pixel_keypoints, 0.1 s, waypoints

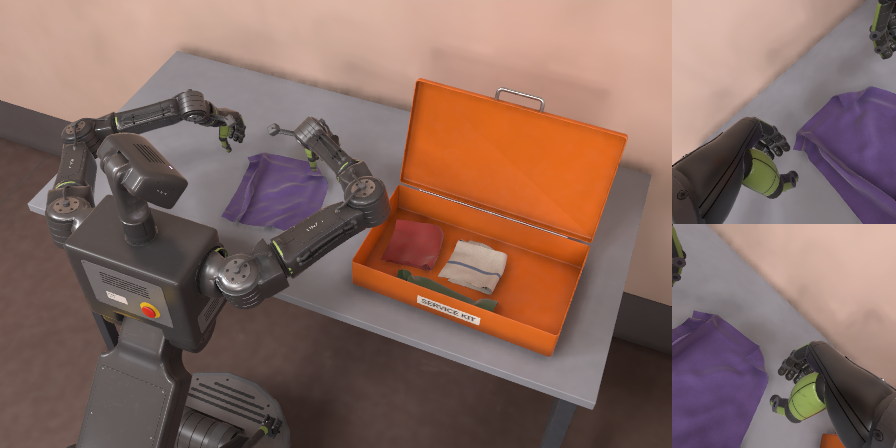R -52 -169 2085, -1 67 75, 25 -72 65, 31, tips 15 24 124, 21 70 125, 4 70 125, -12 70 122, -28 71 109. L -285 -226 2149, 7 69 72, -51 64 -57, 31, tips 15 -24 124, 21 -69 125, 4 -70 125, -12 -70 121, -28 -71 109. Base. Camera 1562, -2 -67 -74

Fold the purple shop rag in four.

R479358501476418499482396502t500493500i500507500m500507500r500507500l501507500 L390330500392390499404371501t500506500i500494500m500494500r500493500l500493500 B500500500
